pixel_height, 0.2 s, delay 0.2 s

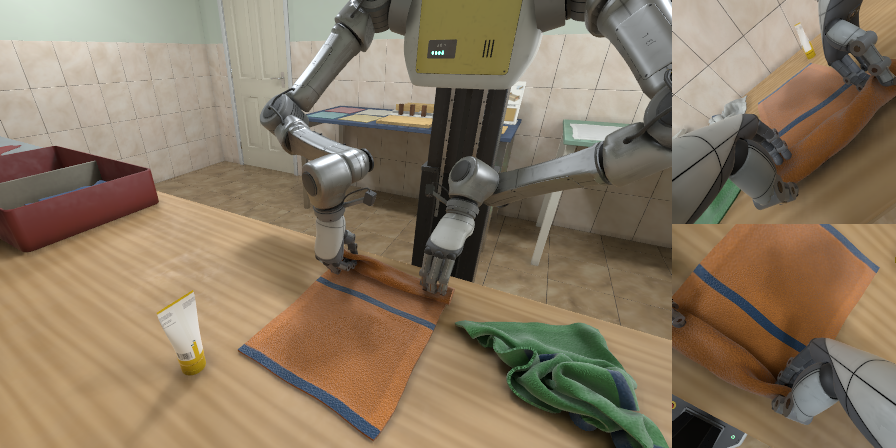R 33 434 679, 41 68 61, -38 74 -56, 7, tips 16 38 134, 24 61 135, 6 62 135, -11 56 131. L 209 440 596, -2 100 -3, 56 4 83, 34, tips 14 -26 135, 25 -76 136, 7 -76 136, -12 -76 132. Base. Camera 473, 0 45 89, 100 1 0

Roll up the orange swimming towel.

R350256039500500500498t500501499i500499499m500499500r500500500 L433283019491500506499t500500500i500501500 B500500500
